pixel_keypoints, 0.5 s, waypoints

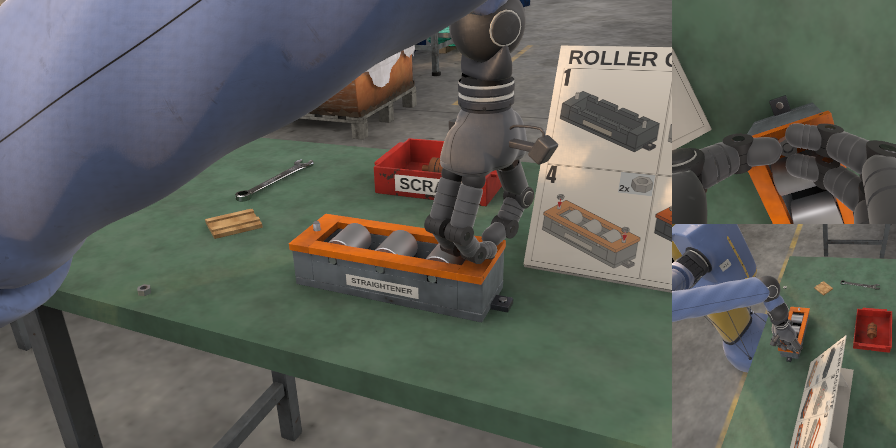R 178 30 810, 8 90 42, -78 32 -54, 3, tips 0 -14 158, 15 11 160, -15 13 161. Base. Camera 1306, -8 -90 -42

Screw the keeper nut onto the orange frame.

R647399500654540488638539510t500503499i500498499m500494497 B500500500
